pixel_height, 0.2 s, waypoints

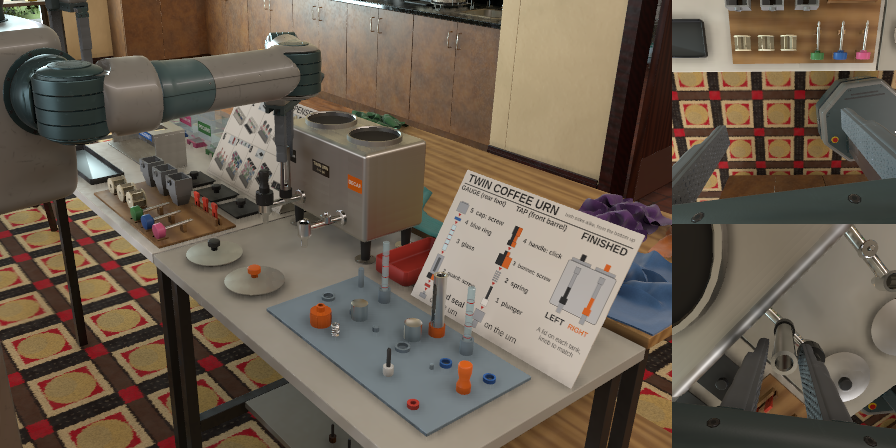R -123 567 1694, 0 100 1, -27 0 -96, 35. L -650 359 1811, 0 100 0, 71 0 -71, 128. Base. Camera 790, 0 41 91, 100 -1 0

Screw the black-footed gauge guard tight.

R284153223500379499500 L073057431500500500500 B500501500
